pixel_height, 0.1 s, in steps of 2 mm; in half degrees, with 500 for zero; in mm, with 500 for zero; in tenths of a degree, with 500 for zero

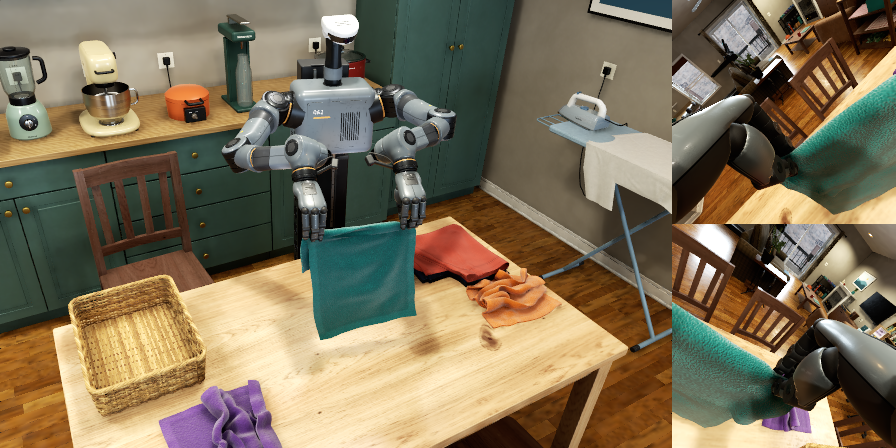R -23 769 1188, 3 99 -17, 23 -17 -96, 3, tips 16 33 123, 24 52 125, 6 52 126, -13 47 121. L 209 768 1249, 4 98 -17, -23 17 96, 3, tips 15 -27 124, 23 -46 123, 6 -47 124, -13 -48 121. Base. Camera 1915, 2 53 85, 100 -3 0

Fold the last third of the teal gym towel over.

R316234574500500500498t505532486i498477489m500487493r500501500 L405224574500500500497t506464486i499518491m500509495r500500500 B500500500
